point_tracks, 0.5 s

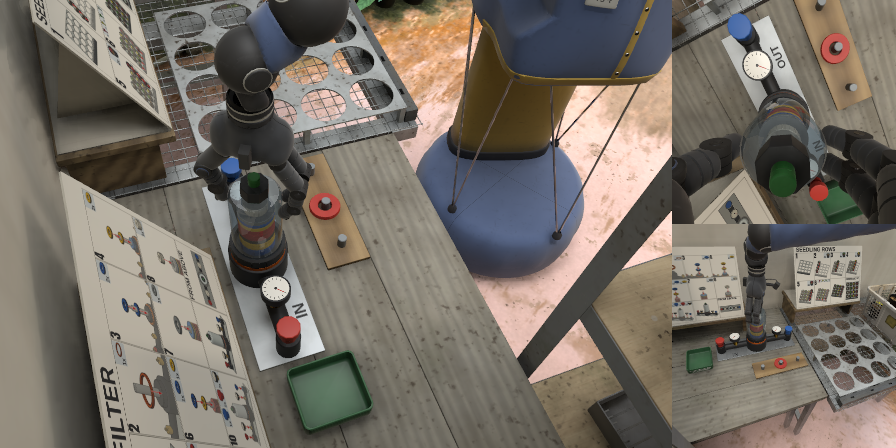R -120 -43 966, -7 56 83, 99 16 -2, 75, tips 0 -51 176, 15 46 178, -15 47 178. Base. Camera 981, 7 -56 -82
0: (251.4, 141.3, 0.867)
1: (223.2, 189.5, 0.967)
2: (285.7, 199.3, 0.965)
3: (0.000, -0.051, 0.176)
4: (0.015, 0.046, 0.178)
5: (-0.015, 0.047, 0.178)
base: (0.000, 0.000, 0.000)

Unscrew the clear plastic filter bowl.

0: (251.3, 140.8, 0.867)
1: (235.2, 210.1, 0.948)
2: (273.8, 179.2, 0.984)
3: (0.000, -0.034, 0.174)
4: (0.015, 0.034, 0.176)
5: (-0.015, 0.034, 0.176)
base: (0.000, 0.000, -0.001)
